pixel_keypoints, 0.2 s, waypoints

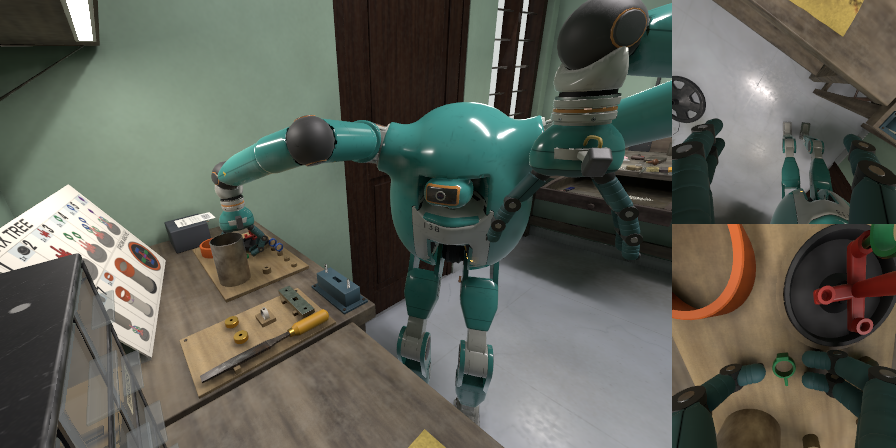R -258 94 882, 8 92 38, 87 -25 42, 34, tips 0 -26 130, 12 25 131, -12 25 131. L 293 18 414, 8 92 38, -91 -9 40, 126, tips 0 75 145, 12 -74 147, -12 -74 147. Base. Camera 415, -8 -92 -38

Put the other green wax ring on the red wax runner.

R400489500401551502416544497t500505500i500495500m500495500 B499500500
